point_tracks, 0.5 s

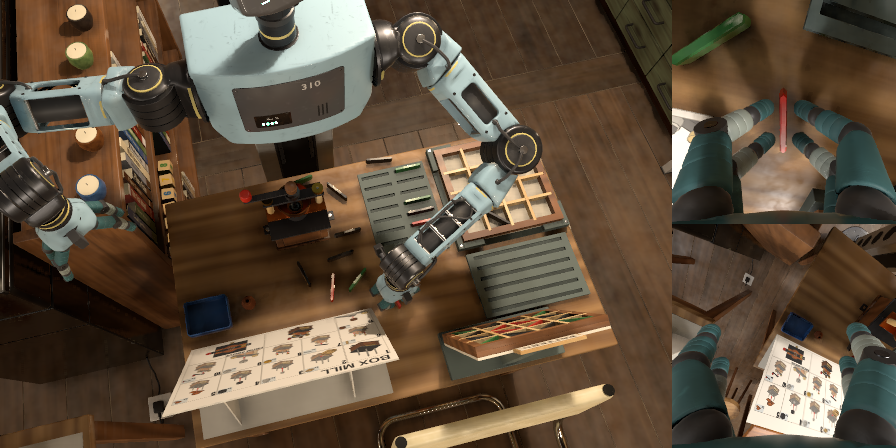R -422 33 939, 2 36 93, 73 -64 23, 112, tips 19 -66 131, 19 66 131, -19 66 131, -19 -66 131. L 133 161 1243, 2 36 93, 89 -44 15, 17, tips 18 16 131, 19 -17 131, -19 -17 131, -19 16 131. Base. Camera 1232, -2 -36 -93
0: (57.5, 216.4, 0.827)
1: (60.0, 267.1, 0.924)
2: (123.1, 217.7, 0.954)
3: (0.019, -0.066, 0.131)
4: (0.019, 0.066, 0.131)
5: (-0.019, 0.066, 0.131)
6: (-0.019, -0.066, 0.131)
10: (397.1, 279.3, 1.131)
11: (399.7, 289.4, 1.245)
12: (385.7, 296.7, 1.240)
13: (0.018, 0.016, 0.131)
14: (0.019, -0.017, 0.131)
15: (-0.019, -0.017, 0.131)
16: (-0.019, 0.016, 0.131)
base: (0.000, 0.000, 0.000)

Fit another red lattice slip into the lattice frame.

0: (57.5, 216.4, 0.827)
1: (59.9, 267.1, 0.924)
2: (123.0, 217.7, 0.954)
10: (397.2, 279.4, 1.131)
11: (397.0, 290.8, 1.245)
12: (388.4, 295.3, 1.241)
13: (0.018, 0.009, 0.131)
14: (0.019, -0.008, 0.131)
15: (-0.019, -0.010, 0.131)
16: (-0.019, 0.007, 0.131)
